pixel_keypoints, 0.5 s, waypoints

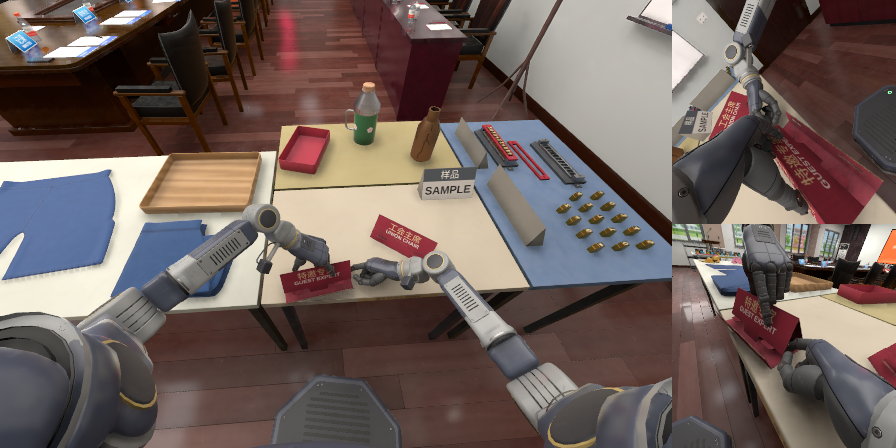R 78 191 758, -47 74 48, -67 -65 35, 0, tips 32 78 95, 29 110 121, 5 40 64, -10 38 58, -22 38 55. L -58 135 717, 1 61 79, -99 -9 7, 68, tips 14 13 123, 15 -96 126, 6 -43 74, -10 -40 66, -22 -39 59. Base. Camera 710, 0 -61 -79

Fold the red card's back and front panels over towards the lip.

R546555512527599508522593509t501500500i492483505m500500500r500500500l500500500 L476537507466569505492573506t503497501i499501500m500499500r500500500l500500500 B500500500
